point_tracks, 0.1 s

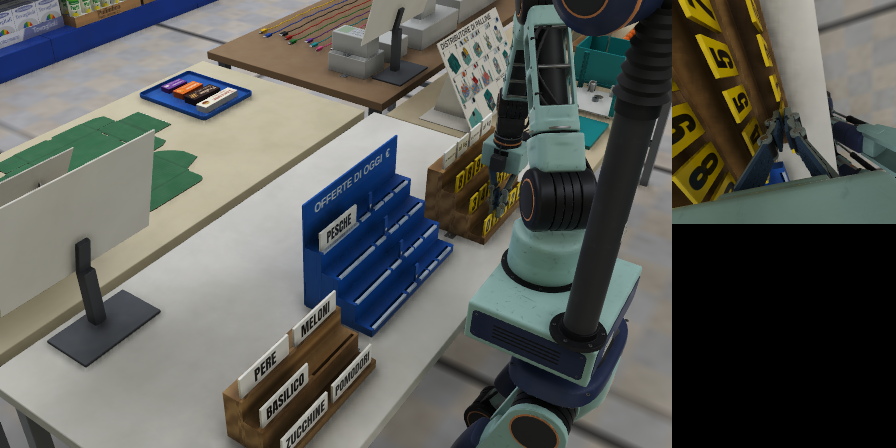R 391 -38 1780, -1 82 58, 82 33 -46, 4. Base. Camera 1049, 1 -82 -57
0: (502.6, 164.6, 1.711)
1: (491.3, 205.6, 1.786)
2: (500.3, 208.8, 1.775)
base: (0.000, 0.000, 0.000)

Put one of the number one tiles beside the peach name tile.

0: (502.8, 163.3, 1.709)
1: (492.2, 204.6, 1.783)
2: (499.8, 207.3, 1.774)
